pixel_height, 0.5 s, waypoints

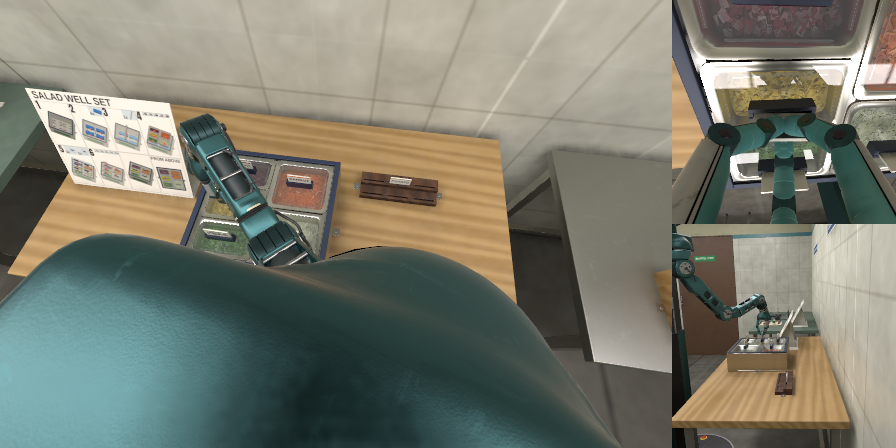R -292 668 395, 7 99 -10, 78 -11 -61, 1, tips 0 -8 152, 6 4 152, -10 6 153. Base. Camera 846, 0 91 41, 100 0 0

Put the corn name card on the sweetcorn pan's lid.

R227191168501500508499t500507496i490495494m515492492
